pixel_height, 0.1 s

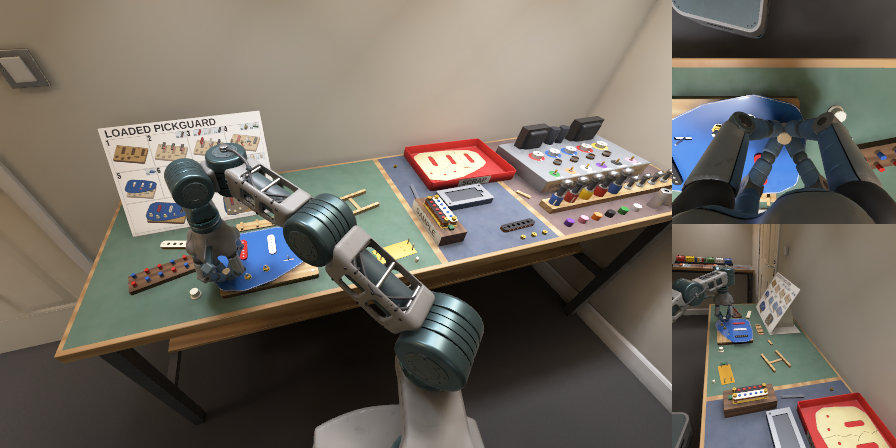R -265 568 426, -1 100 1, -87 -1 50, 10, tips 0 -15 155, 15 0 156, 0 14 156, -14 0 156. Base. Head -3 44. Camera 614, 0 69 72, 100 0 0

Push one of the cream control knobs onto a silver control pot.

R226272040499500499490t500520488i469500479m500468478r531500478 E500500
